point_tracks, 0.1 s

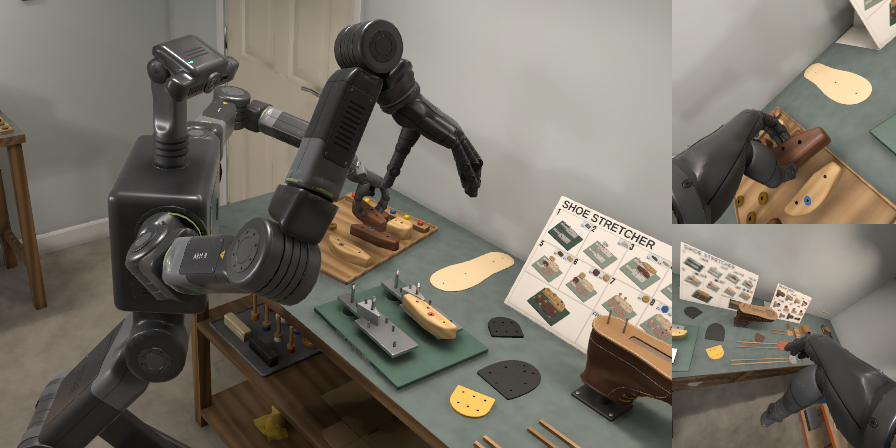R 134 -61 1069, -6 88 47, 100 2 7, 96, tips 15 -12 123, 21 106 124, 4 106 125, -13 107 122, -28 104 102. L 90 -35 1926, -1 87 49, -87 24 -44, 37, tips 15 -21 124, 24 -73 125, 7 -73 125, -10 -40 59, -21 -40 53. Base. Camera 1022, 6 -88 -47
0: (437.4, 101.7, 1.012)
1: (387.8, 179.6, 1.064)
2: (466.5, 181.9, 1.073)
3: (0.015, -0.012, 0.123)
4: (0.021, 0.106, 0.124)
5: (0.004, 0.106, 0.125)
6: (-0.013, 0.107, 0.122)
7: (-0.028, 0.104, 0.102)
10: (371.0, 168.0, 1.866)
11: (360.2, 212.1, 1.913)
12: (378.6, 207.0, 1.938)
13: (0.015, -0.021, 0.124)
14: (0.024, -0.073, 0.125)
15: (0.007, -0.073, 0.125)
16: (-0.010, -0.040, 0.059)
17: (-0.021, -0.040, 0.053)
base: (0.000, 0.000, 0.000)

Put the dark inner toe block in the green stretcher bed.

0: (437.5, 101.8, 1.012)
1: (387.8, 179.7, 1.064)
2: (466.6, 182.0, 1.073)
10: (373.7, 169.1, 1.826)
11: (364.3, 212.6, 1.880)
12: (380.2, 211.1, 1.888)
13: (0.017, -0.047, 0.117)
14: (0.022, -0.061, 0.122)
15: (0.005, -0.061, 0.121)
16: (-0.010, -0.041, 0.057)
17: (-0.021, -0.040, 0.052)
